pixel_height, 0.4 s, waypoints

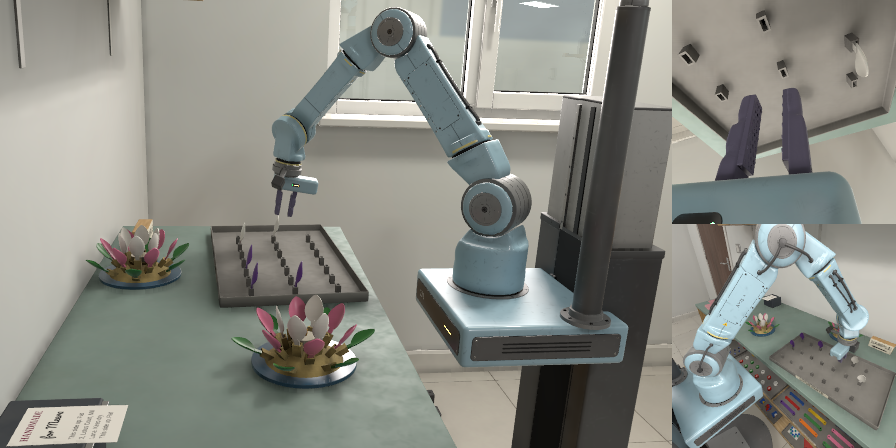R -117 392 1526, -14 99 0, -98 -14 -10, 19. Base. Camera 508, 1 27 96, 100 -4 0

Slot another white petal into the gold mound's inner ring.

R274204101499514502500
